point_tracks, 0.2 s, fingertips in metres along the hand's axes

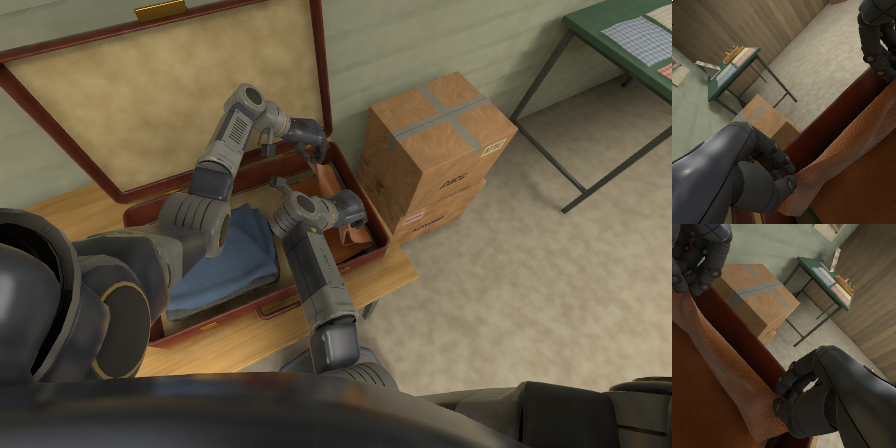R 18 -13 762, 8 39 92, 75 -63 21, 0, tips 17 45 122, 22 61 126, 4 59 125, -13 54 122, -27 56 109. L -57 -174 839, 11 43 90, -97 23 1, 0, tips 17 -43 123, 21 -58 126, 4 -55 125, -13 -50 122, -27 -52 109. Base. Head 11 63. Camera 1622, 0 -45 -89
0: (339.1, 194.2, 0.652)
1: (339.2, 220.3, 0.760)
2: (345.3, 215.2, 0.764)
3 thumb: (0.017, 0.045, 0.122)
4 index: (0.022, 0.061, 0.126)
5 middle: (0.004, 0.059, 0.125)
6 ring: (-0.013, 0.054, 0.122)
7 little: (-0.027, 0.056, 0.109)
10: (305.0, 126.4, 0.731)
11: (310.1, 158.9, 0.839)
12: (317.3, 157.1, 0.839)
13 thumb: (0.017, -0.043, 0.123)
14 index: (0.021, -0.058, 0.126)
15 middle: (0.004, -0.055, 0.125)
16 ring: (-0.013, -0.050, 0.122)
17 little: (-0.027, -0.052, 0.109)
base: (0.000, 0.000, 0.000)
head: (0.199, 1.098)

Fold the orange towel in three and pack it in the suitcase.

0: (331.3, 199.7, 0.657)
1: (333.4, 224.2, 0.766)
2: (339.5, 219.0, 0.769)
3 thumb: (0.019, 0.065, 0.112)
4 index: (0.020, 0.044, 0.119)
5 middle: (0.004, 0.052, 0.122)
10: (297.8, 131.4, 0.737)
11: (304.8, 163.0, 0.844)
12: (311.9, 161.1, 0.844)
13 thumb: (0.018, -0.066, 0.111)
14 index: (0.020, -0.040, 0.118)
15 middle: (0.004, -0.048, 0.121)
